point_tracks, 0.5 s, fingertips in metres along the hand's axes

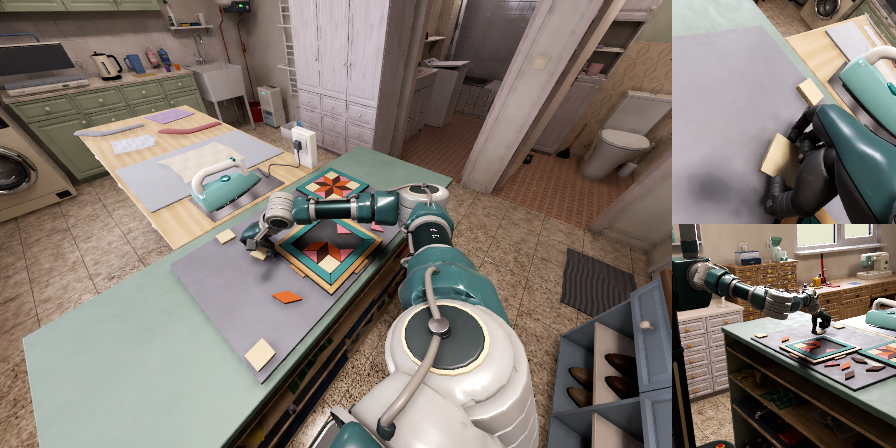R -231 90 695, 1 72 70, -92 -27 29, 26, tips 17 18 107, 16 75 107, 6 44 66, -9 40 59, -21 39 53. Base. Head -48 44. Camera 574, 0 -72 -70
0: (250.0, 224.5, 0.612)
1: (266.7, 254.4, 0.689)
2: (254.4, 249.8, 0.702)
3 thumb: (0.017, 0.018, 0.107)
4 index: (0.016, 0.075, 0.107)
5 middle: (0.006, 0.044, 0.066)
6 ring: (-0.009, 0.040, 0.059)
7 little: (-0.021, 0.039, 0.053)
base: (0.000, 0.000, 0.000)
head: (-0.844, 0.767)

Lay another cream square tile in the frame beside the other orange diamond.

0: (278.1, 210.7, 0.608)
1: (288.6, 242.8, 0.684)
2: (281.0, 238.5, 0.697)
3 thumb: (0.017, 0.025, 0.106)
4 index: (0.017, 0.070, 0.106)
5 middle: (0.006, 0.045, 0.062)
6 ring: (-0.010, 0.042, 0.057)
7 little: (-0.021, 0.041, 0.051)
